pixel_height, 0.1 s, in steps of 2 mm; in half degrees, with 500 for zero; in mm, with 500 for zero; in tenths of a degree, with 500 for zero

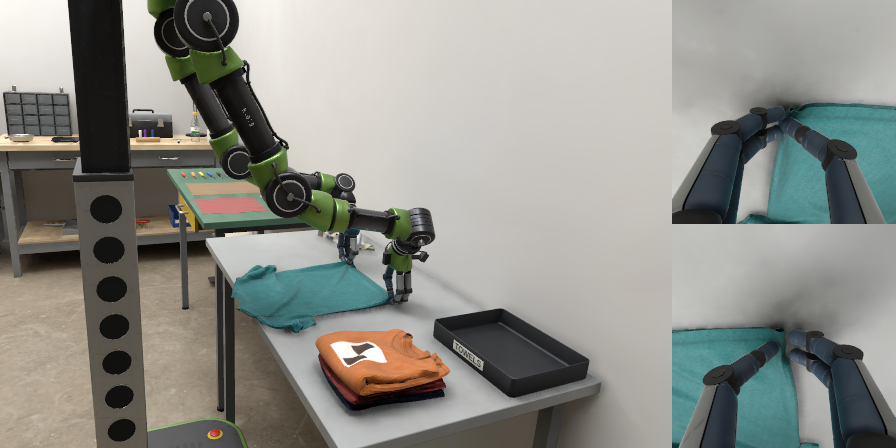R 184 549 1273, -2 100 5, 40 5 -91, 10, tips 0 -14 145, 12 13 146, -12 13 146. L 66 546 1544, 2 100 -5, 40 -5 -91, 0, tips 0 5 143, 12 -8 145, -12 -7 145. Base. Camera 1372, 1 27 96, 100 -5 0

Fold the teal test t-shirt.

R395297412500500500512t500493500i500506501m500506501 L347259413t500494497i500507497m500505498 B500500500
